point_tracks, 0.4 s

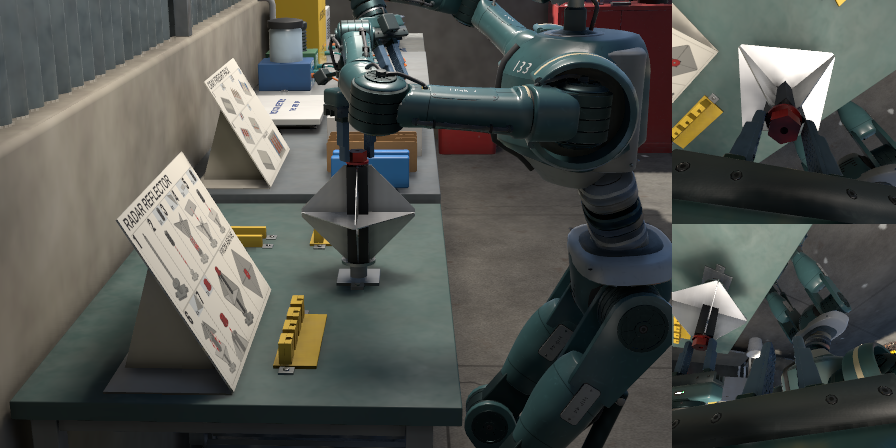R 121 -299 2047, 37 92 -16, 76 -19 62, 22. L 38 -130 1870, 2 96 29, 84 -18 51, 43. Base. Camera 664, -2 -96 -29
0: (373.0, 20.4, 2.067)
1: (387.9, 74.5, 2.034)
2: (403.0, 72.3, 2.060)
10: (354.7, 86.4, 1.836)
11: (370.2, 149.4, 1.887)
12: (341.4, 154.2, 1.854)
base: (0.000, 0.000, 0.000)

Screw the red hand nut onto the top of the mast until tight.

0: (373.0, 20.5, 2.067)
1: (387.8, 74.6, 2.034)
2: (403.0, 72.4, 2.060)
10: (355.6, 87.2, 1.837)
11: (364.7, 149.3, 1.897)
12: (347.9, 156.1, 1.844)
